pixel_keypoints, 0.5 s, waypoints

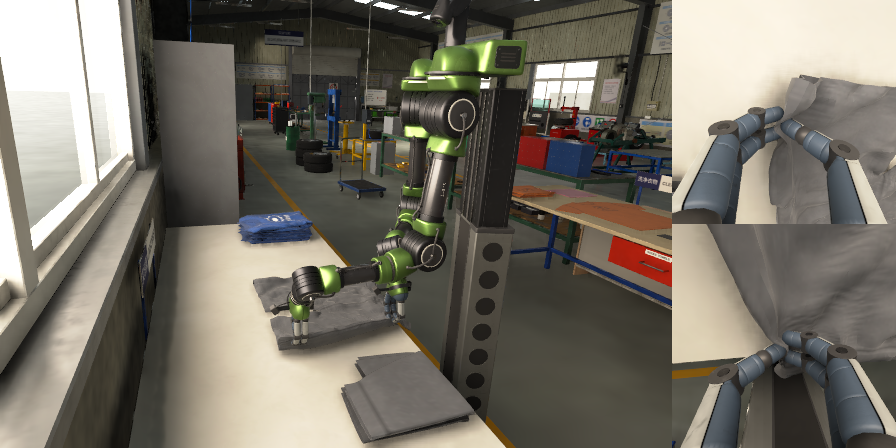R 190 312 1471, -6 93 37, -34 -37 86, 0, tips 0 -6 142, 12 7 145, -12 6 144. L -114 337 1308, -8 93 36, -31 -37 88, 0, tips 0 5 141, 12 -9 145, -12 -8 144. Base. Camera 746, 3 -96 -28

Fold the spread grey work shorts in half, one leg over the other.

R558572502557623499554619499t500522486i500481490m500481490 L461582507457635502458640502t500481488i500518491m500518491 B500500500
